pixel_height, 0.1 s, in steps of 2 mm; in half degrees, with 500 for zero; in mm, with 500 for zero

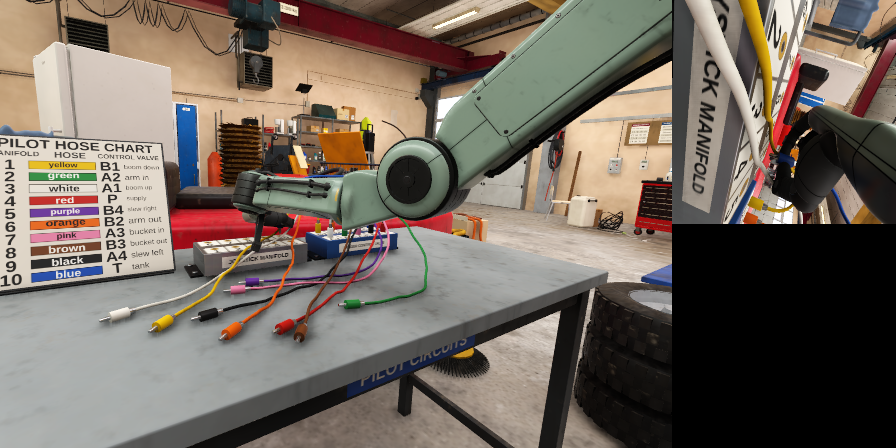R -136 161 883, 54 37 76, -81 -2 58, 2, tips 21 38 128, 27 66 132, 8 54 75, -14 52 67. Camera 1100, 1 18 98, 100 -4 0

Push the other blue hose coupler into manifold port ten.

R282226464498500495498t503511496i501488493m500500500r500500500
